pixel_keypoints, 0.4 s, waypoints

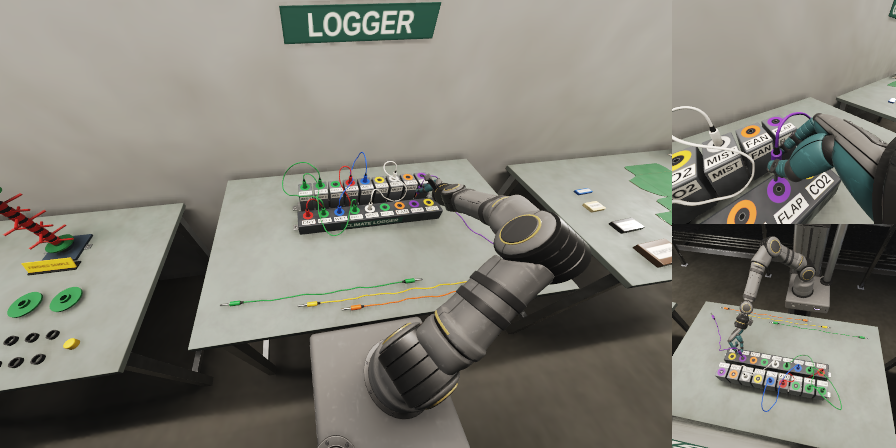R 312 -128 842, -49 5 87, 73 -53 44, 3, tips 13 28 105, 14 50 107, 6 38 55. Base. Camera 1546, 0 -64 -77

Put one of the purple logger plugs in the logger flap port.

R612444521581455521584453516t500509497i501490497m500500500 B500500500
